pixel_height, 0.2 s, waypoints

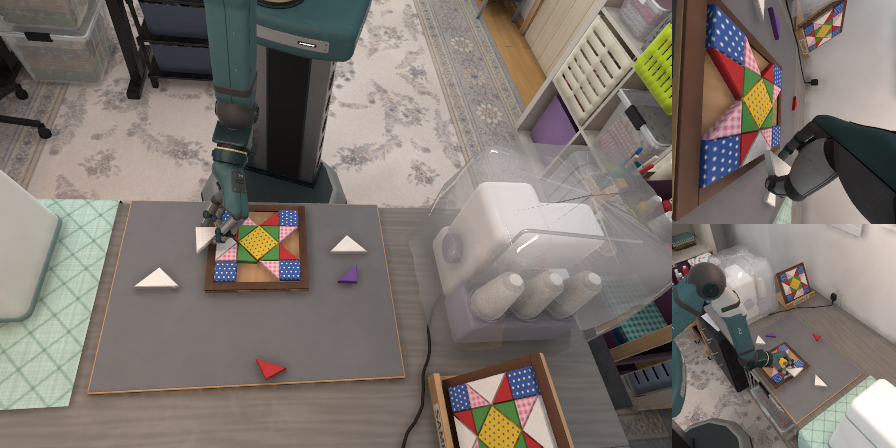R -145 710 426, -54 76 -36, 56 0 -83, 15, tips 15 25 124, 16 67 125, 7 44 68. Base. Camera 782, 12 83 54, 99 -14 0

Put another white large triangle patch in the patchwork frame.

R241229072500487500485t501503499i500498500m500500500 B500500500
